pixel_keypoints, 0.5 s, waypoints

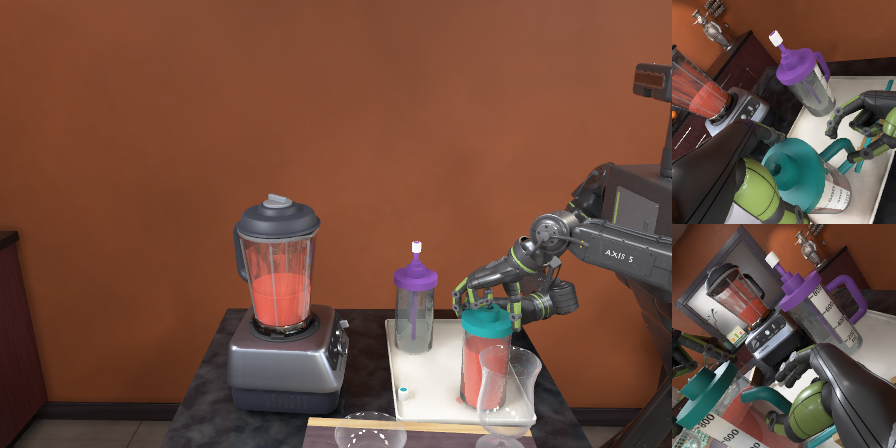R 318 220 1142, -51 43 -75, -85 -16 49, 37, tips 15 20 125, 24 71 125, 6 72 125, -10 41 63, -22 39 59. L 289 176 1042, 1 95 31, 82 17 -55, 90, tips 13 6 124, 24 -101 126, 7 -99 126, -10 -43 56, -22 -42 51. Base. Camera 1604, -1 -95 -31

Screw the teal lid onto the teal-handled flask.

R670578537667633549645626542t500507500i500496500m500495500r500499502l500500500 L660550484682643500630634469t503461500i497517503m500518499r500500500l501501501 B500500500
